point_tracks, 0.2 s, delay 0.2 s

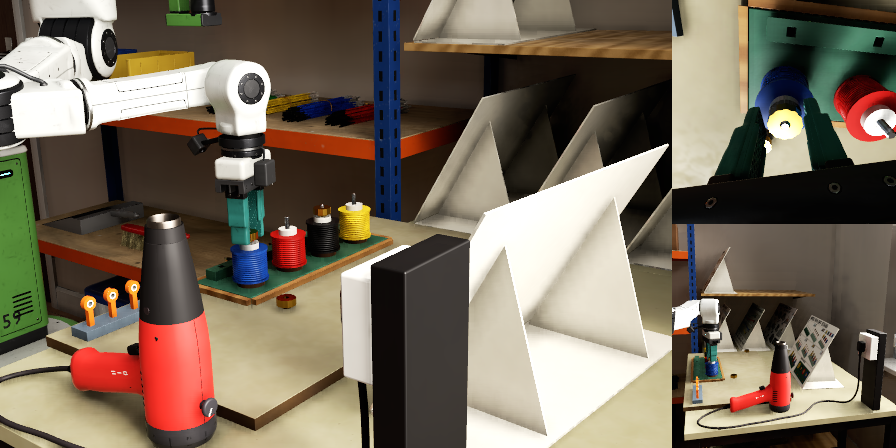R -136 13 1303, 3 96 28, 37 -27 89, 36. Base. Camera 484, -3 -96 -28
0: (241.9, 154.8, 1.270)
1: (238.1, 236.4, 1.278)
2: (254.9, 226.1, 1.329)
base: (0.000, 0.000, 0.000)

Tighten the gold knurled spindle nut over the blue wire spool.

0: (242.2, 154.5, 1.270)
1: (255.0, 235.3, 1.280)
2: (239.0, 226.9, 1.327)
